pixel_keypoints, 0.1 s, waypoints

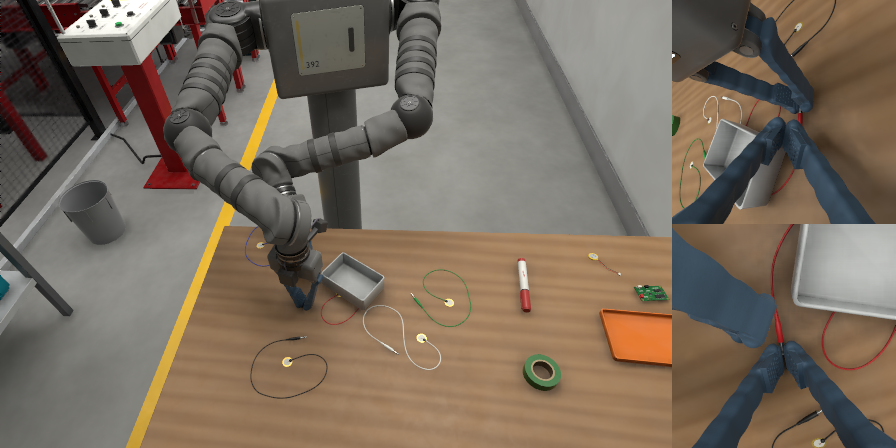R -69 168 946, 7 69 72, 92 23 -31, 2. L -64 101 960, 32 93 -16, -58 33 75, 0. Camera 806, -7 -69 -72

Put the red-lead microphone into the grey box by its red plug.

R460561496464610496470613498 L466458504480534507486529502
